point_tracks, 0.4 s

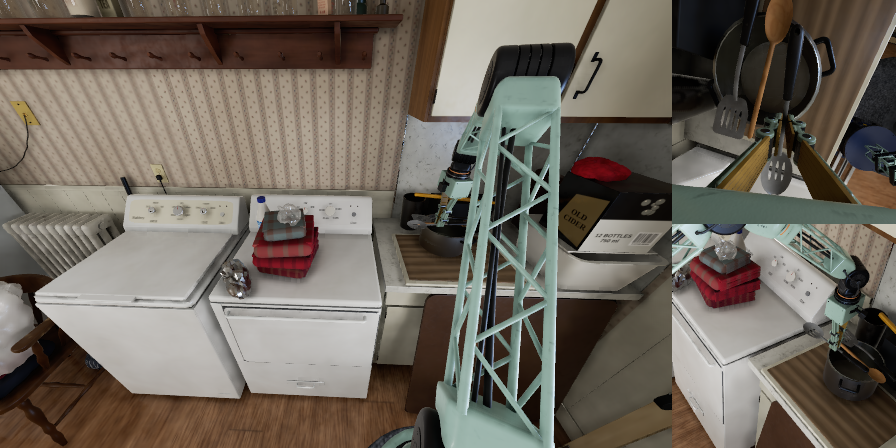R 503 -12 1081, -2 80 60, 12 60 -79, 7. Base. Camera 762, 0 -85 -53
0: (447.2, 198.9, 1.009)
1: (437.8, 218.8, 1.091)
2: (440.6, 222.1, 1.070)
base: (0.000, 0.000, 0.000)

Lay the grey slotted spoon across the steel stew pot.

0: (458.9, 198.3, 1.018)
1: (450.0, 218.3, 1.099)
2: (451.5, 220.7, 1.083)
